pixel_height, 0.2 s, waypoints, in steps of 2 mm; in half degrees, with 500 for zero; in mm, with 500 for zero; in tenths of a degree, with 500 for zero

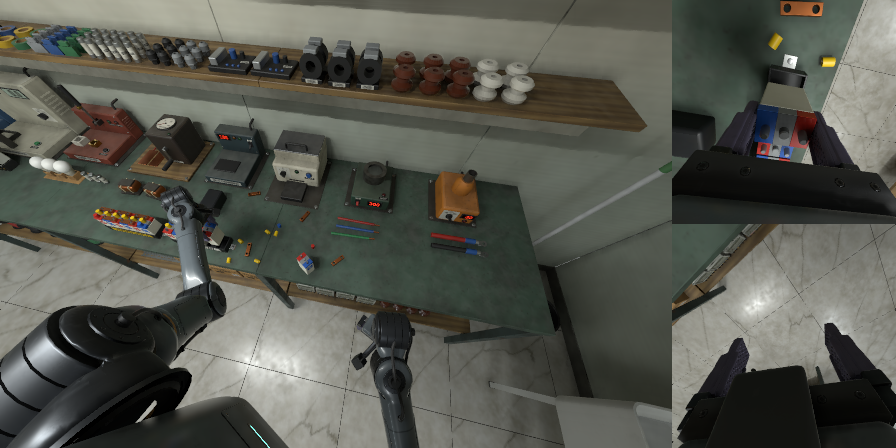R 116 726 46, 0 100 0, 80 0 -60, 94. L -504 783 427, 0 100 -1, -18 -1 -98, 60. Base. Camera 1793, 0 86 51, 100 0 0

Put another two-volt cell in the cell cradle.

R375336533 L203230504501502500490 B500500500
